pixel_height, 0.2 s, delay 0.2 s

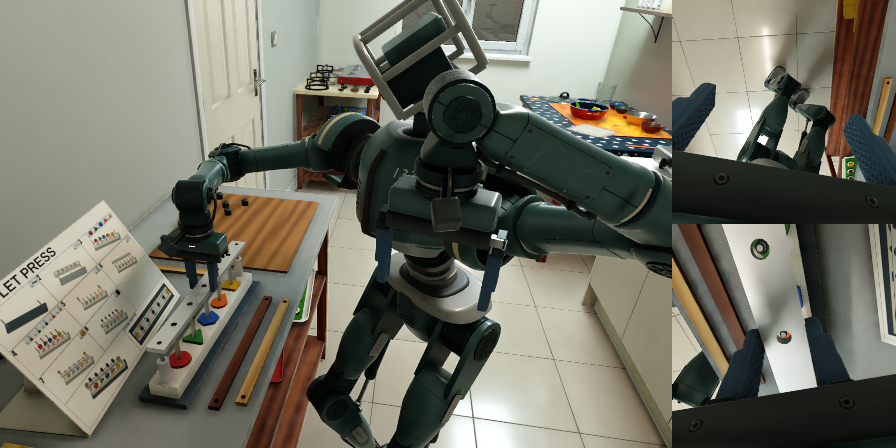R -272 596 841, 0 100 -1, -98 1 20, 36. L 121 316 455, 0 100 0, -90 0 43, 110. Base. Camera 740, 1 47 88, 100 -3 0

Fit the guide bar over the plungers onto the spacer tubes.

R203286135500500500464 L431283424
